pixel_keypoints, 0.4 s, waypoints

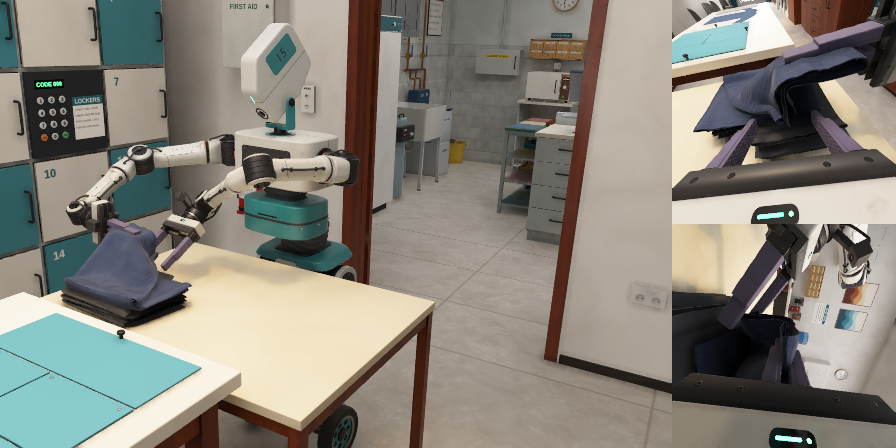R -584 34 1788, 83 26 -49, 10 -94 -33, 8. L -541 110 1828, -51 69 -50, -81 -19 56, 100. Base. Camera 725, 3 -96 -29

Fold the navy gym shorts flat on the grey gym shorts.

R273500500299521499299511501 L343517492303550490329564489 B500500500
